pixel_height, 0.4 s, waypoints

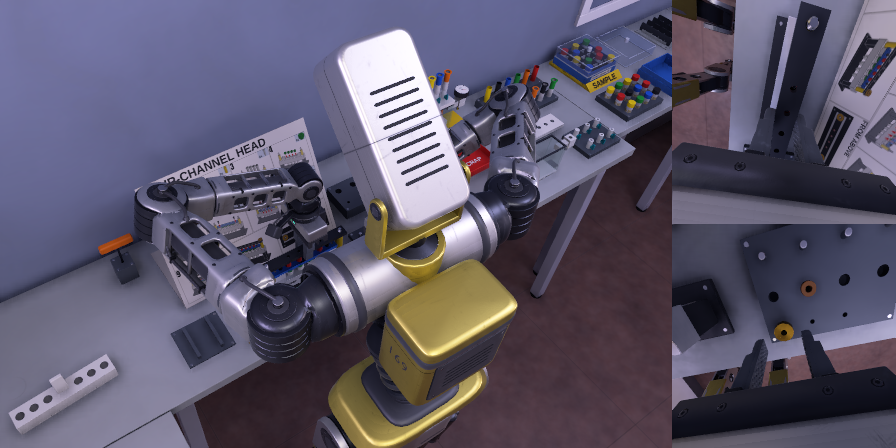R 153 1153 911, 0 100 0, 83 0 56, 43. L -36 1074 841, 0 100 0, -56 0 83, 23. Base. Camera 1216, 2 76 65, 100 -3 0

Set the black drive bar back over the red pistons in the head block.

L303250136500500500477 B500500500
